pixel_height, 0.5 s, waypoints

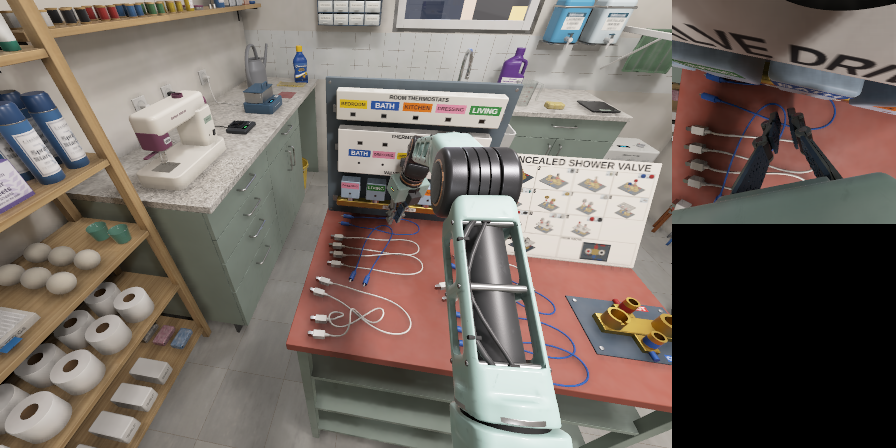R 189 577 724, -9 96 27, 95 0 31, 16. Base. Camera 636, 0 64 77, 100 0 0

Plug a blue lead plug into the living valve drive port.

R390224024500490500500 B500500500
